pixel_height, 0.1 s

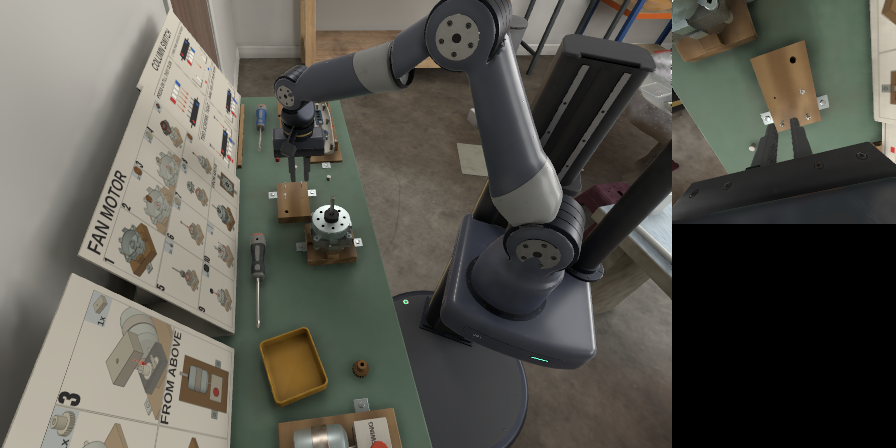R -57 592 680, 0 100 0, -99 0 -13, 20. Base. Camera 652, 4 75 67, 100 -5 0

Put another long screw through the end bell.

R300177053 B500500500
